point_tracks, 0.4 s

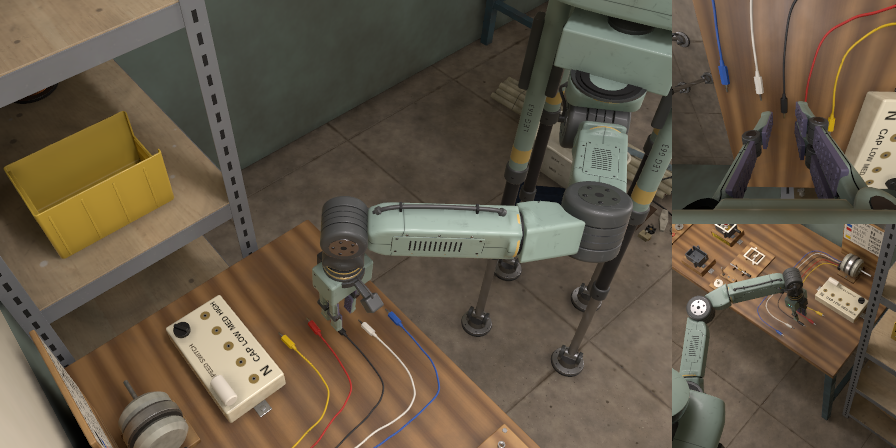R 9 149 1129, -1 58 81, -78 50 -38, 27. Camera 1042, -4 -64 -77
0: (341.5, 272.8, 1.032)
1: (350.5, 301.4, 1.138)
2: (329.3, 316.6, 1.120)

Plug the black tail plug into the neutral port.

0: (343.5, 283.4, 1.049)
1: (352.1, 310.7, 1.156)
2: (331.3, 325.9, 1.138)
